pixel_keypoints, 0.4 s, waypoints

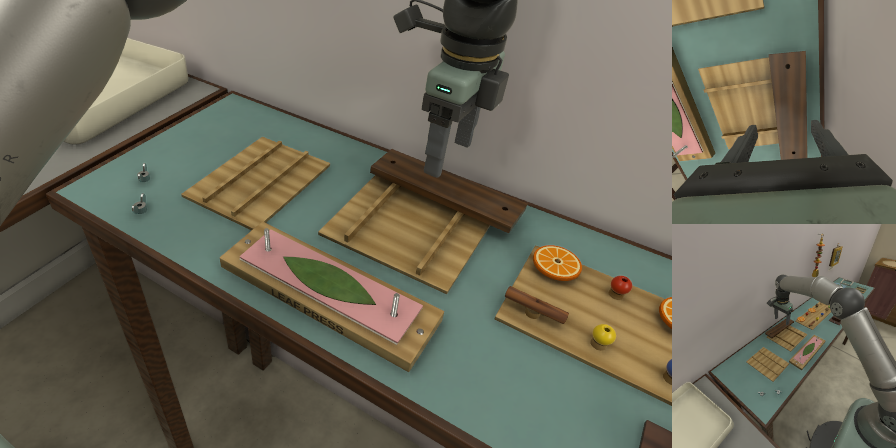R 145 -94 660, -3 75 66, 58 -52 62, 76. Camera 455, 3 -75 -66

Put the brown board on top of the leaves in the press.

R633266526598421526630372523
